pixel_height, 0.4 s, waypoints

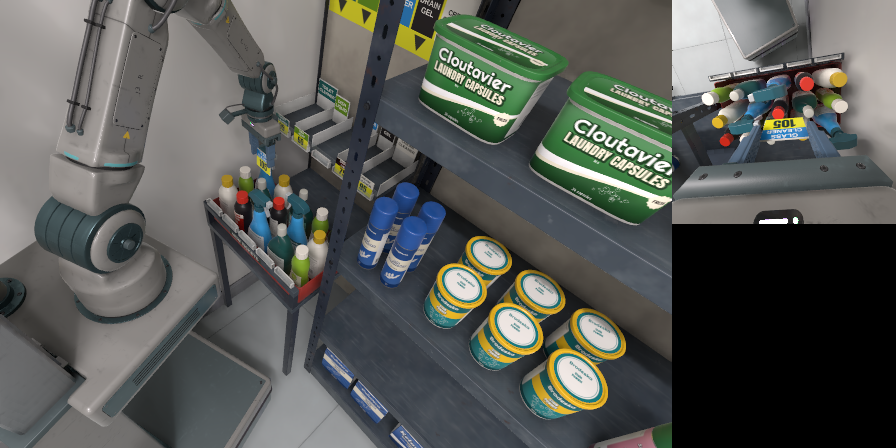R -113 633 781, 5 100 -4, -66 6 75, 64. Base. Camera 1000, 11 75 66, 99 -14 0

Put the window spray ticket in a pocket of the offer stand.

R298141389502499501490 B500500500
